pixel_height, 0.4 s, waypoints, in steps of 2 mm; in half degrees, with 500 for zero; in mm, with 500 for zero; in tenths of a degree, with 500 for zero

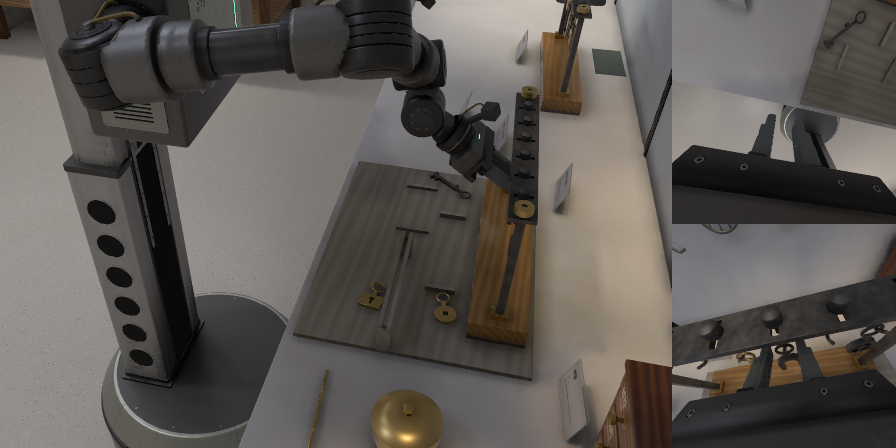R 315 689 953, 80 57 -19, -23 0 -97, 33. L 110 666 1378, 0 100 0, -23 0 -97, 24. Base. Camera 1647, 0 64 77, 100 -1 0

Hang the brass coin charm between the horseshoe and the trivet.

R492177483484489515504 L384058491 B500500500
